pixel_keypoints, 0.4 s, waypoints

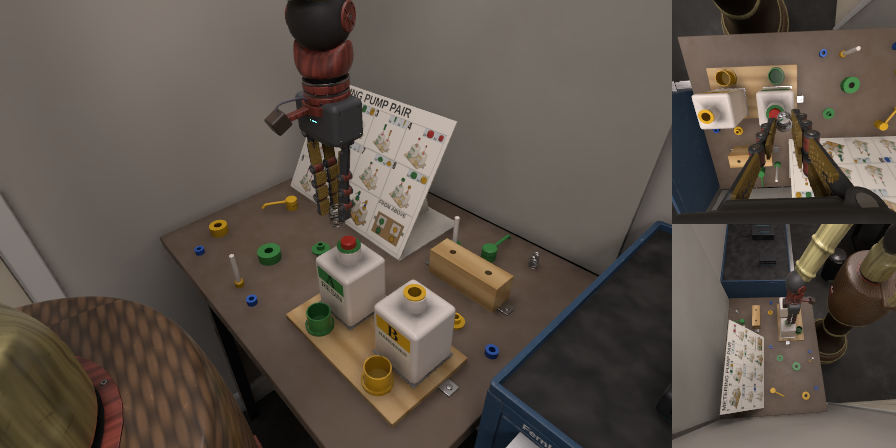R 1 -32 687, 7 80 60, -62 -43 65, 24. Base. Camera 610, -8 -80 -59

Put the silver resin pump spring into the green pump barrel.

R504379496517489497501475493 B500500500
